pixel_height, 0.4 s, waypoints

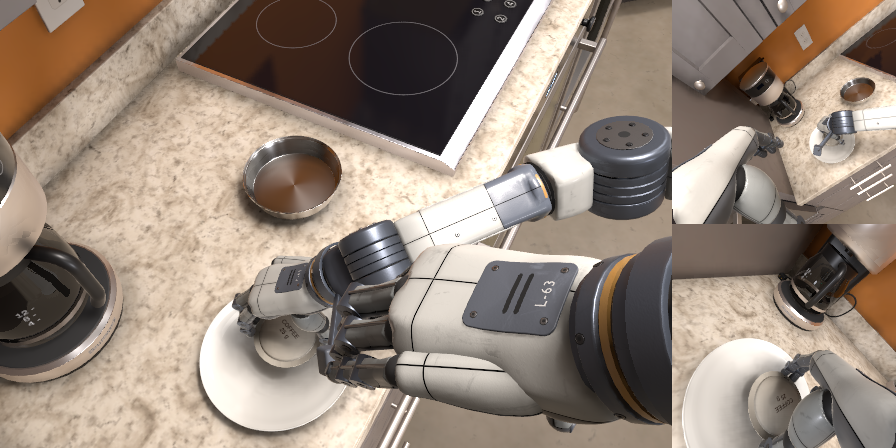R -90 695 311, -1 100 1, -97 -1 24, 81, tips 15 -1 124, 24 95 125, 6 94 125, -10 41 60, -22 40 55. L 58 338 129, 0 100 0, 87 0 -49, 96, tips 15 12 123, 21 -106 124, 4 -106 125, -13 -107 122, -28 -104 102. Camera 748, -4 83 56, 100 4 0

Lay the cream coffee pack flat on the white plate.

R280350021501500501485t501505501i500498501m500499500r500500500l500500500 L461364410500500500500
